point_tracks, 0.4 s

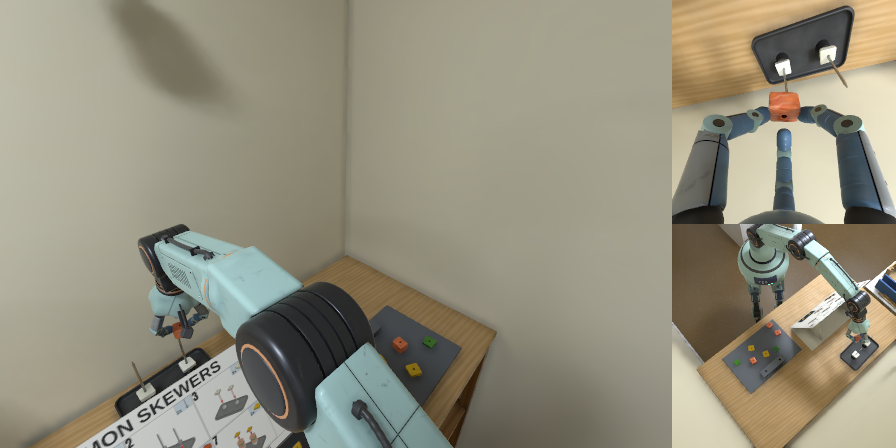R -352 214 693, -28 68 68, -96 -19 -22, 26, tips 0 -25 146, 22 13 146, -11 7 142. Base. Camera 738, 0 -88 -47
0: (174.3, 290.4, 0.611)
1: (189.0, 319.9, 0.698)
2: (166.9, 317.4, 0.688)
3: (0.000, -0.025, 0.146)
4: (0.022, 0.013, 0.146)
5: (-0.011, 0.007, 0.142)
base: (0.000, 0.000, 0.000)

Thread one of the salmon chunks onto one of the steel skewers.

0: (130.3, 315.0, 0.589)
1: (141.2, 339.1, 0.675)
2: (124.4, 340.2, 0.661)
3: (0.000, -0.017, 0.143)
4: (0.015, 0.002, 0.142)
5: (-0.011, 0.007, 0.141)
